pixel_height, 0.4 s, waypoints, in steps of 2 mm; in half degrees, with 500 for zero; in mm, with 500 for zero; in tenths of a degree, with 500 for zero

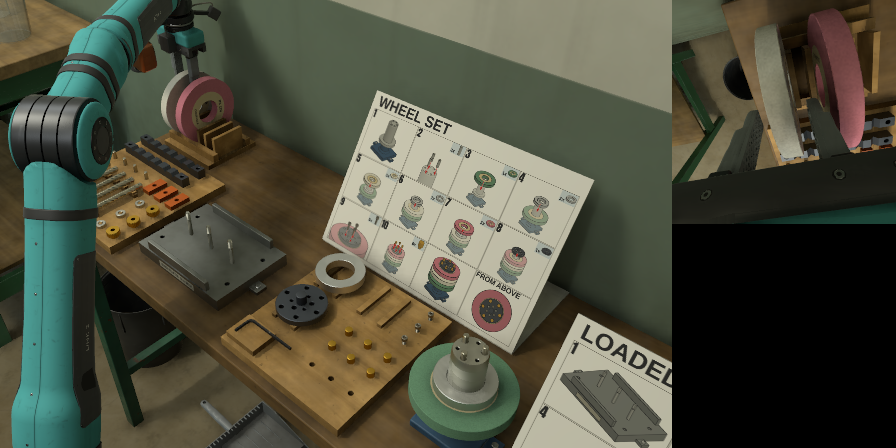R -336 670 1366, 0 100 0, 74 0 -68, 44. Base. Camera 1644, 0 62 78, 100 0 0

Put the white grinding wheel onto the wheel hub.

R186077487500500500463 B500500500
